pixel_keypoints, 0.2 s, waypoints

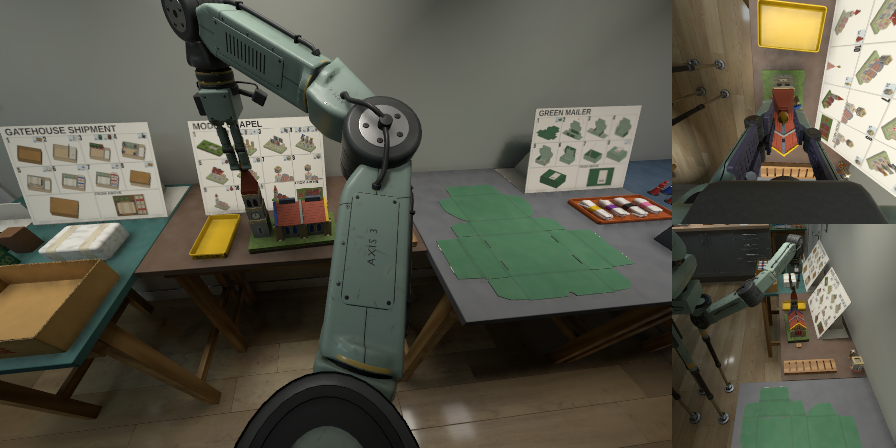R -221 -152 521, -1 73 68, -15 -67 72, 25. Base. Head -5 43. Camera 1345, 0 -73 -68

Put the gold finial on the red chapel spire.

R387314496403406497406393497 B500500500 E500500
